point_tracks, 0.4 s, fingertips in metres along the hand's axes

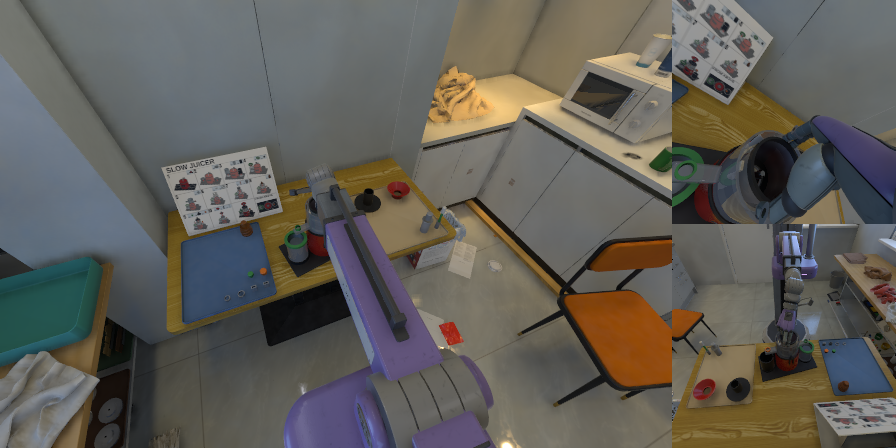R -53 -76 985, 8 65 75, -10 -75 66, 85, tips 15 -2 122, 24 98 121, 6 97 123, -7 28 64, -17 31 56. Base. Head -20 49. Camera 1672, 0 -66 -75
0: (315.8, 175.5, 0.894)
1: (321.1, 212.4, 0.950)
2: (319.3, 191.9, 1.019)
3 thumb: (0.015, -0.002, 0.122)
4 index: (0.024, 0.098, 0.121)
5 middle: (0.006, 0.097, 0.123)
6 ring: (-0.007, 0.028, 0.064)
7 little: (-0.017, 0.031, 0.056)
base: (0.000, 0.000, 0.000)
head: (-0.353, 0.852)

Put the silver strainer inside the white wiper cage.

0: (315.8, 175.4, 0.894)
1: (321.1, 212.9, 0.948)
2: (319.2, 191.4, 1.021)
3 thumb: (0.015, -0.005, 0.122)
4 index: (0.024, 0.101, 0.120)
5 middle: (0.006, 0.102, 0.123)
6 ring: (-0.009, 0.028, 0.064)
7 little: (-0.017, 0.031, 0.057)
